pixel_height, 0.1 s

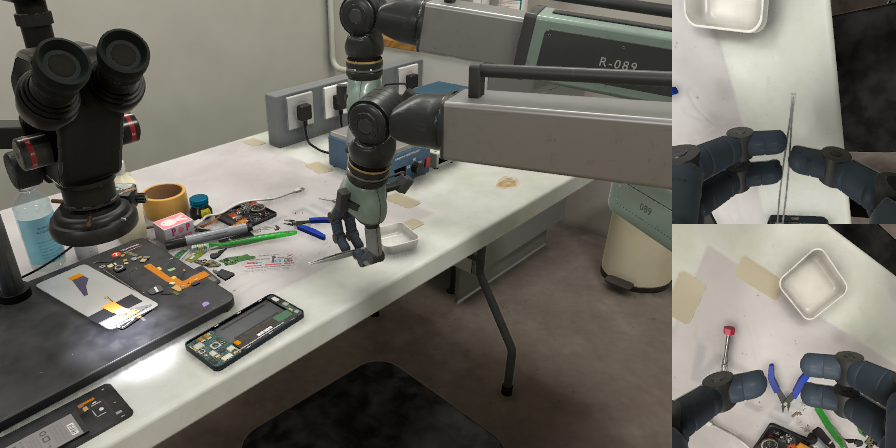R 38 372 943, 0 100 0, -22 0 -97, 22, tips 0 -20 129, 12 19 131, -12 19 131. L 12 460 779, -14 97 22, 46 26 -85, 1, tips 0 12 129, 12 -6 130, -12 -8 130. Camera 509, -2 46 89, 100 3 0

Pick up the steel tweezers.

R382157134501464499499t500500500i500500500m500500500 L357261034481498491499t500498499i500502499m500502499
